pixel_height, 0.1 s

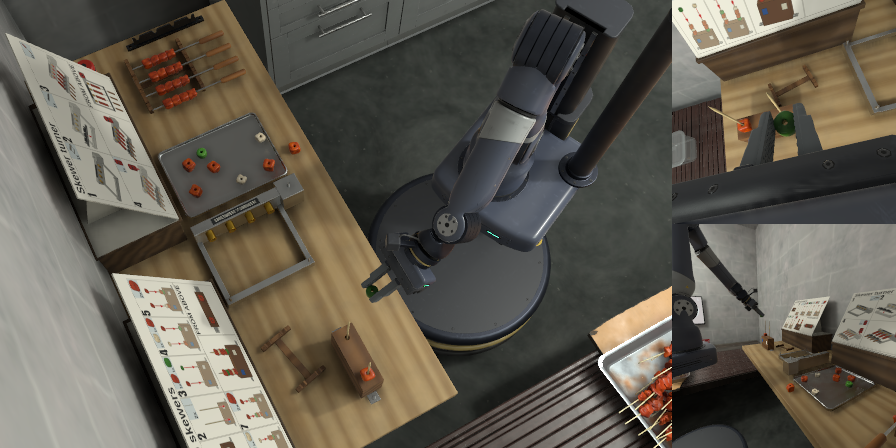R 92 1355 436, -64 69 -33, -47 -1 88, 22. Base. Camera 1621, 1 92 39, 100 -2 0

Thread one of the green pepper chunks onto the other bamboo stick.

R373302262500500500494 B500500500
